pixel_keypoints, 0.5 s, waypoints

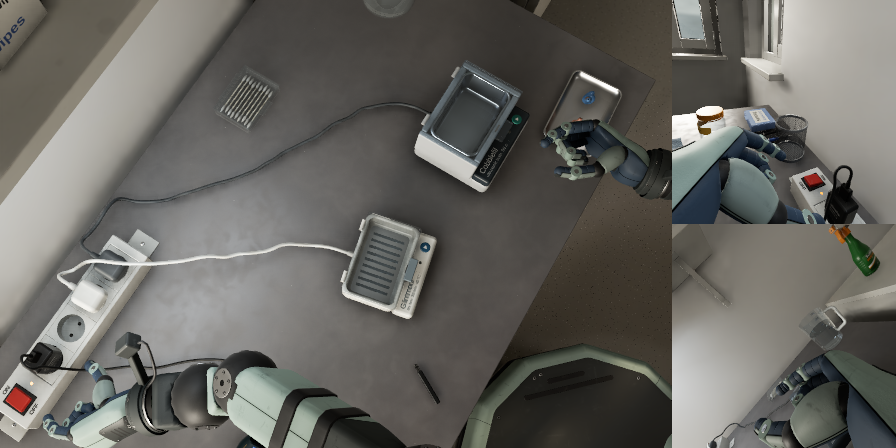R 277 -85 897, -95 26 -15, -30 -87 38, 18, tips 13 18 104, 13 61 105, 5 36 62, -8 34 55. L -319 205 855, -66 -28 70, 58 -79 23, 43, tips 12 -2 105, 12 -78 105, 6 -36 63, -8 -33 56. Camera 1037, 1 -25 -97

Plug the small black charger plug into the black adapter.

R800364500t500500500i500501500m500500500r500500500 L294846476266735479229808478t500504500i500497500m500500500r500500500
